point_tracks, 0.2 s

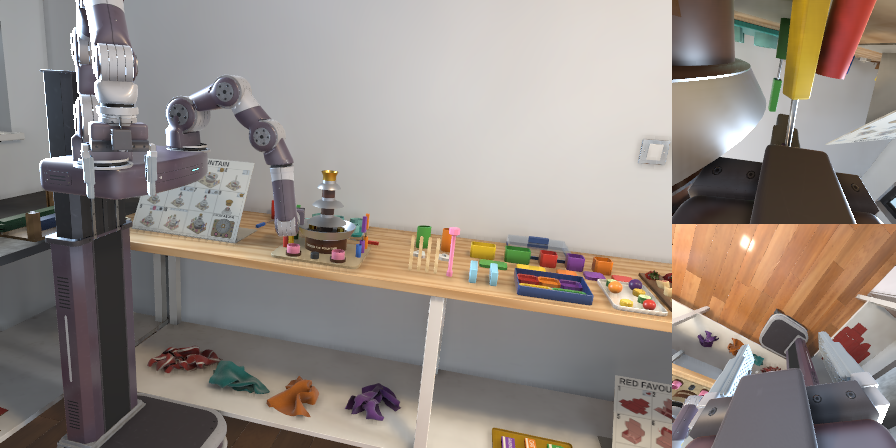R -399 -64 948, -6 96 26, -87 8 -48, 94. L -152 -51 1757, -2 -25 97, -100 -6 -4, 0. Base. Camera 1337, 6 -97 -25
0: (117.2, 123.1, 0.917)
1: (152.7, 187.1, 0.975)
2: (86.8, 189.9, 0.920)
10: (288.4, 216.4, 1.641)
11: (288.0, 208.0, 1.757)
12: (293.8, 208.3, 1.758)
base: (0.000, 0.000, 0.000)

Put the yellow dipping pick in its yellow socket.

0: (117.2, 123.0, 0.917)
1: (152.6, 187.1, 0.975)
2: (86.7, 189.9, 0.920)
10: (288.3, 215.5, 1.640)
11: (287.8, 207.1, 1.756)
12: (293.6, 207.5, 1.757)
